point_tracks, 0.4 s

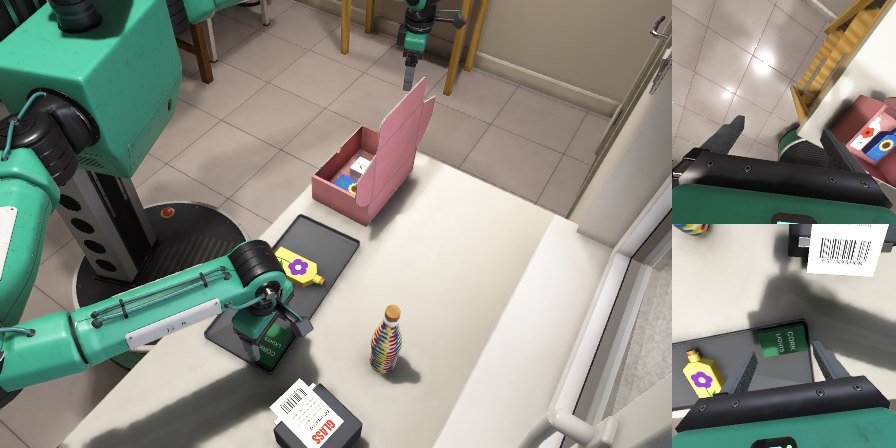R -122 199 926, -2 62 78, -51 67 -54, 80. L 189 -383 1284, -3 62 78, -23 76 -61, 110. Base. Camera 1651, 2 -62 -78
0: (261.4, 299.1, 0.833)
1: (283.3, 311.4, 0.954)
2: (251.3, 354.9, 0.899)
10: (417.4, 26.8, 1.191)
11: (406.3, 86.2, 1.245)
12: (413.6, 56.4, 1.324)
base: (0.000, 0.000, 0.000)

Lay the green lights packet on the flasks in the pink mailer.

0: (261.9, 300.9, 0.838)
1: (286.0, 309.7, 0.964)
2: (249.1, 360.0, 0.900)
10: (417.4, 26.8, 1.191)
11: (406.3, 86.2, 1.245)
12: (413.7, 56.4, 1.324)
